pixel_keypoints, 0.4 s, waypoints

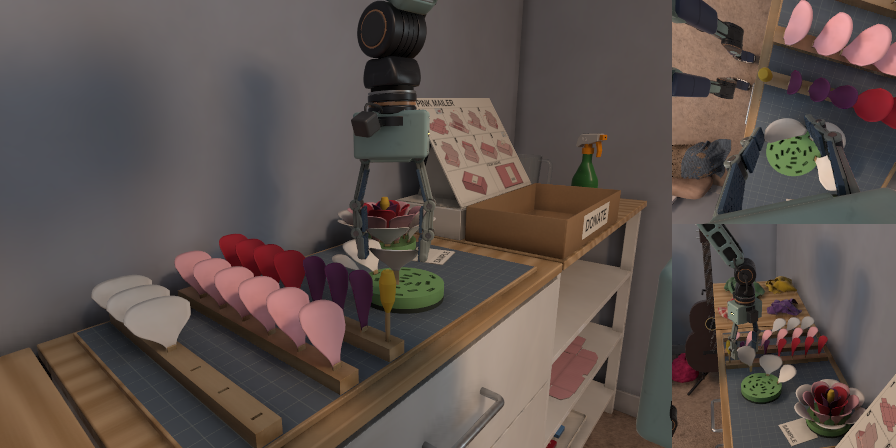R 80 30 613, 3 98 20, -97 -2 26, 71. Base. Camera 1108, -3 -97 -25

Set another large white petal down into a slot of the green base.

R555409502586537503526534501 B500500500
